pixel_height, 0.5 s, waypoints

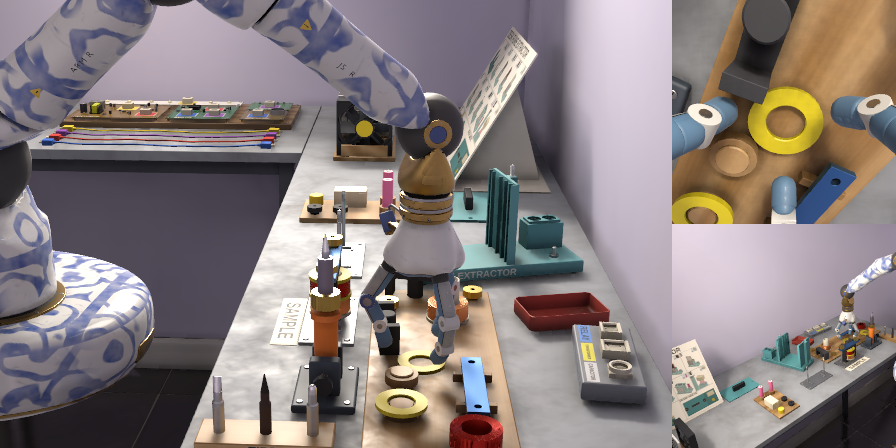R 98 481 1028, -1 100 1, 99 1 -10, 66, tips 0 -41 147, 36 20 147, -35 20 146. Camera 525, 0 31 95, 100 0 0

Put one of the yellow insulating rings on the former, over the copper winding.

R421355022499500500501t500501501i500500500m500500500
